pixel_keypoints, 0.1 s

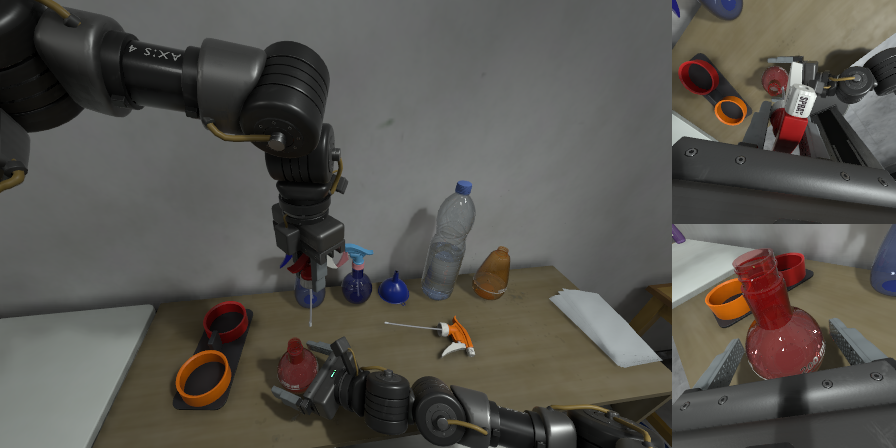R -82 300 603, -80 3 60, 51 -48 72, 106. L -42 85 469, 0 83 56, 69 41 -60, 32. Camera 630, 0 -83 -56

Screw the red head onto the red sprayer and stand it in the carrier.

R506739500446741522473687480 L469483500478581521470572480
